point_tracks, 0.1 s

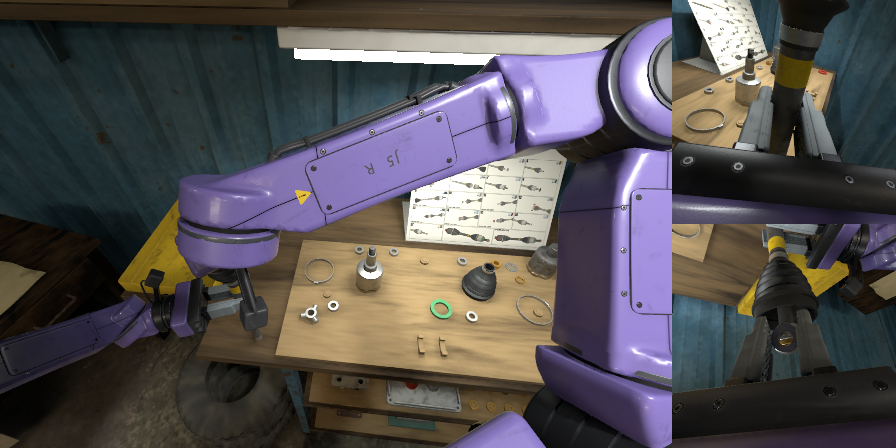R -161 39 434, -37 21 90, -79 44 -43, 27. L -186 143 595, 97 -18 17, 25 68 -69, 25. Base. Head -23 45. Camera 713, 0 -71 -71
0: (227.0, 235.4, 0.325)
1: (238.4, 242.4, 0.444)
2: (207.8, 257.7, 0.424)
10: (177.5, 308.7, 0.574)
11: (241.9, 304.7, 0.579)
12: (241.2, 285.7, 0.610)
base: (0.000, 0.000, 0.000)
head: (-0.409, 0.785)

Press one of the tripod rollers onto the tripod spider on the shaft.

0: (230.2, 243.9, 0.340)
1: (231.8, 251.9, 0.453)
2: (219.1, 258.4, 0.444)
10: (177.5, 308.8, 0.575)
11: (241.7, 302.7, 0.584)
12: (241.1, 287.9, 0.607)
head: (-0.407, 0.785)
